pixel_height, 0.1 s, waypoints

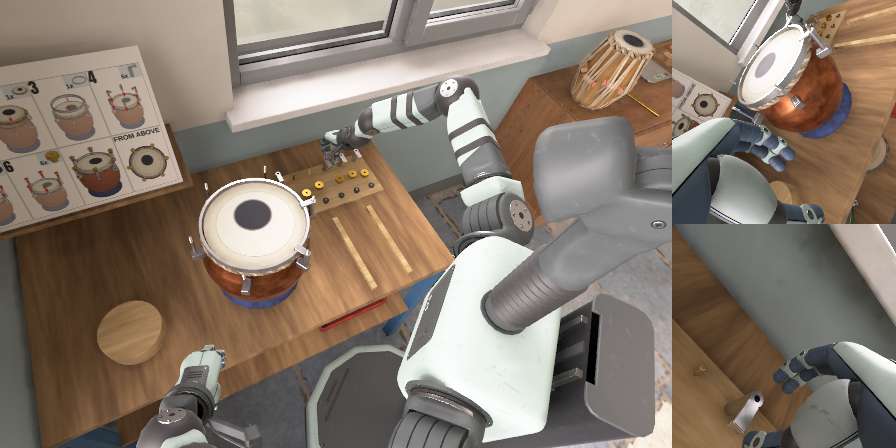R 102 924 855, -1 100 0, -46 0 89, 47, tips 13 9 104, 20 69 105, 5 69 106, -8 33 56. L -104 689 132, 3 100 0, 9 0 -100, 43, tips 13 -12 105, 20 -67 105, 5 -67 105, -8 -34 55. Base. Camera 1012, 11 83 54, 99 -13 0

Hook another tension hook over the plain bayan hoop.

R328156080t500500500i500500500m500499499r500500500 L214382322500501501499t500500500i500500500m500499500r500500500 B500500500
